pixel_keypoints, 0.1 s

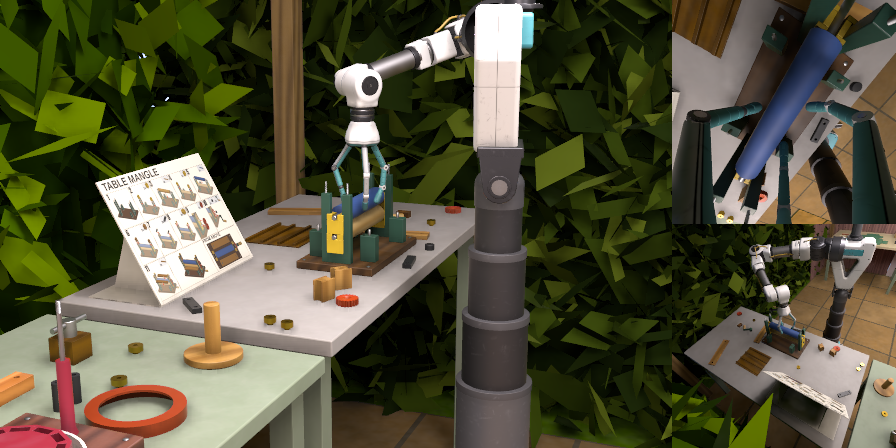R 65 -56 2320, 0 97 24, 92 9 -39, 76, tips 0 -45 199, 39 22 200, -39 22 200. Base. Camera 634, -1 -97 -24

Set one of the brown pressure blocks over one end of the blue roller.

R527373488512443488544446489t500508500i493496500m505498500
